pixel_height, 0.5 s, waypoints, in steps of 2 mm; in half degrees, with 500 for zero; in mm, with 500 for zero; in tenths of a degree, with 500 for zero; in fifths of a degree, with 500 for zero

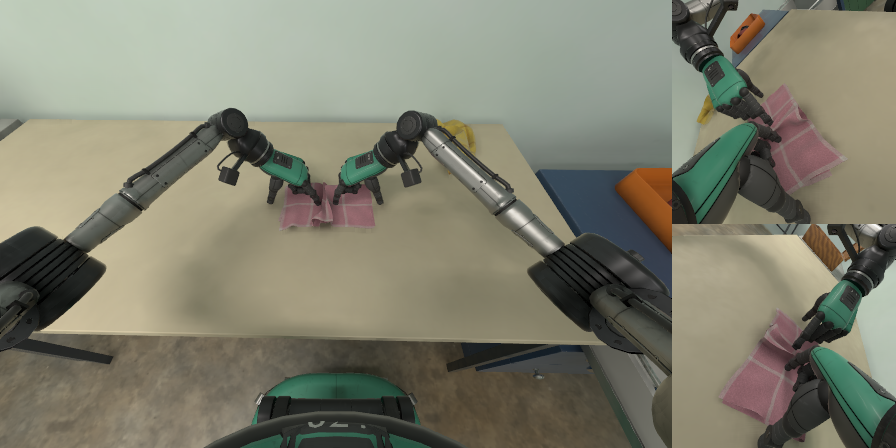R 48 458 401, 3 100 5, -100 3 3, 67, tips 15 -12 123, 15 96 126, 7 43 74, -10 40 66, -21 39 60. L -101 459 402, -4 100 4, -100 -4 1, 71, tips 15 12 123, 15 -104 124, 6 -44 74, -10 -40 66, -22 -40 59. Base. Head 0 45. Camera 1254, 0 81 59, 100 0 0

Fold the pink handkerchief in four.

R354201395499500498502t500500500i502504499m500500500r500500500l501500499 L294201395500500501497t500500500i500507502m500500500r500500500l500500500 B500500500
